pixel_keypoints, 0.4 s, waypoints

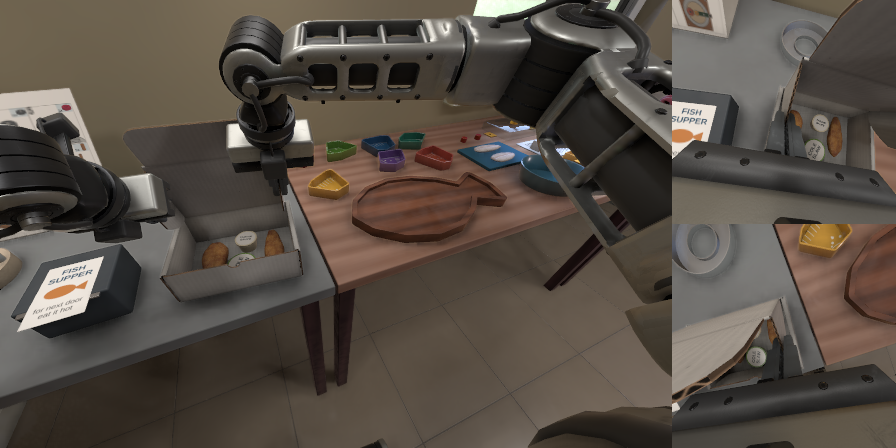R -98 -64 432, -9 47 88, 98 -13 17, 2. L -288 -13 393, -19 11 97, 95 -21 21, 2. Base. Camera 410, 0 -74 -67

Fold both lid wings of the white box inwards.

R441414472442467499452464497 L269529508327509504316512508
